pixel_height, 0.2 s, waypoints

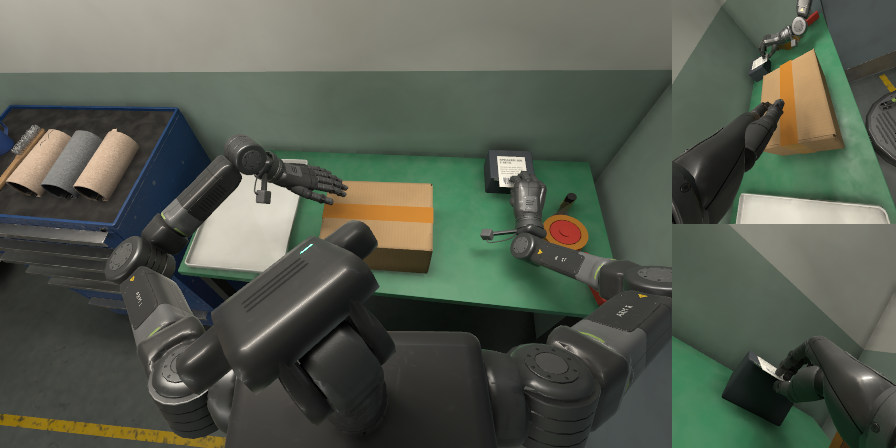R 399 867 640, 14 57 81, 9 -82 57, 5, tips 15 38 125, 21 57 126, 4 58 126, -13 55 123, -28 53 110. L -166 746 533, -8 100 -2, -96 -9 -25, 29, tips 55 -104 74, 26 -143 97, 4 -153 102, -18 -145 98, -40 -123 85. Base. Camera 945, -10 84 53, 99 12 0

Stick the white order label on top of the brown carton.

R514185079500500500495t501507497i500492498m500498498r501496498l500500500 L305203198i500500500r500500500l500500499 B500500500
